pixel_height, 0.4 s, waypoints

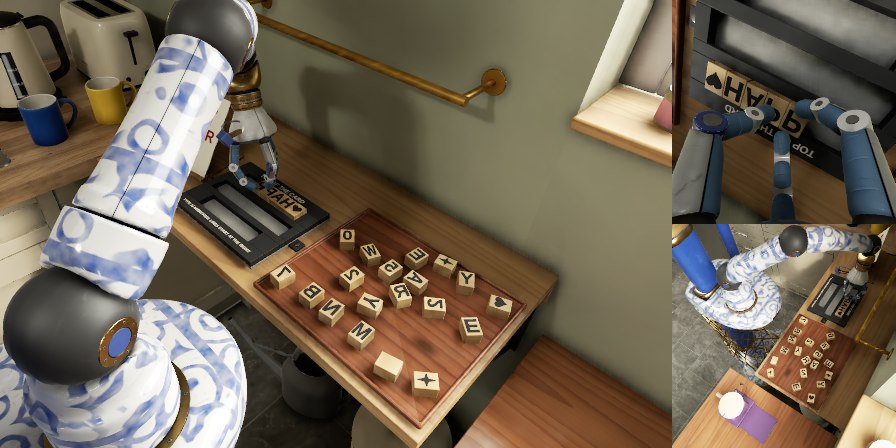R -121 562 779, 18 94 -28, -58 33 74, 27, tips 0 -19 144, 21 9 146, -21 9 146. Base. Camera 605, 3 65 76, 100 -4 0

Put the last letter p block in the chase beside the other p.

R264180047500500500514t500489502i505506500m495505500 B500500500
